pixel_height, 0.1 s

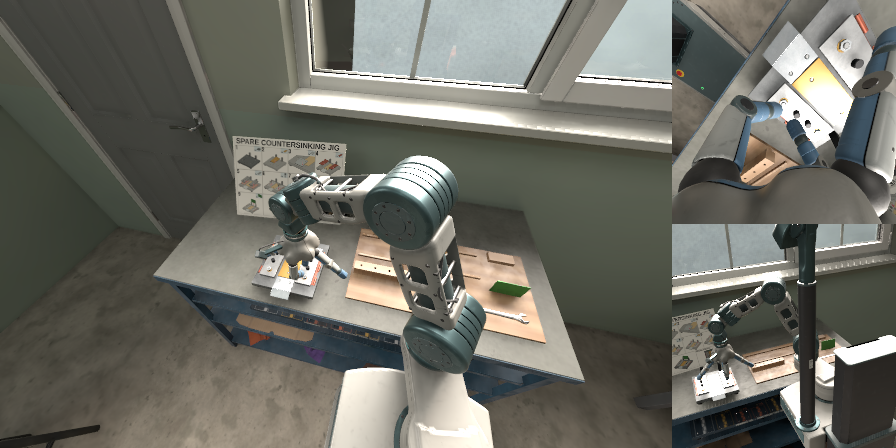R -98 632 397, 0 100 0, 27 0 96, 16, tips 0 -16 157, 124 0 138, 0 19 157, -124 0 138. Base. Camera 729, 0 74 67, 100 0 0

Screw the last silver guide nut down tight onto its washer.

R302267092499479500487t500507497i499500501m500487495r501500501 B500500500
